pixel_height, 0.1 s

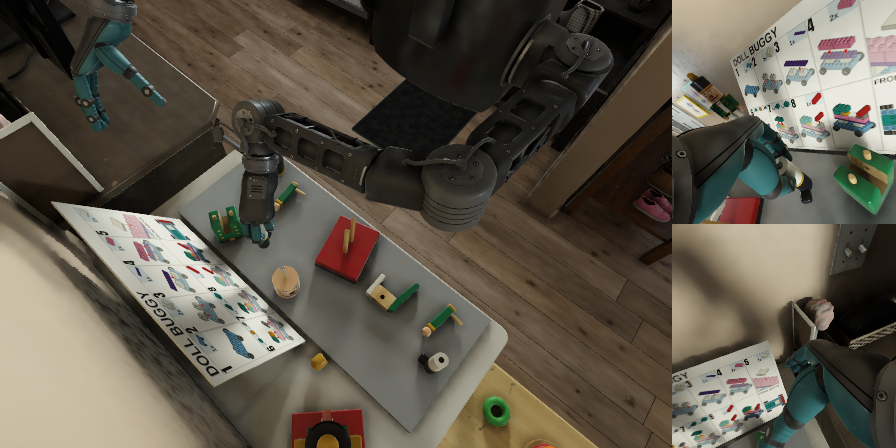R -333 472 459, 35 80 -49, -94 30 -18, 96, tips 15 -12 123, 21 106 124, 4 106 125, -13 107 122. L -148 703 370, -1 100 -4, 5 4 100, 20, tips 15 -29 124, 23 -63 125, 6 -64 125, -10 -42 57. Base. Camera 817, 1 88 48, 100 -2 0

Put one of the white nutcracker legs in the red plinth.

R126111345 L263223133499518504485t501483495i499508498m500507497r500500500
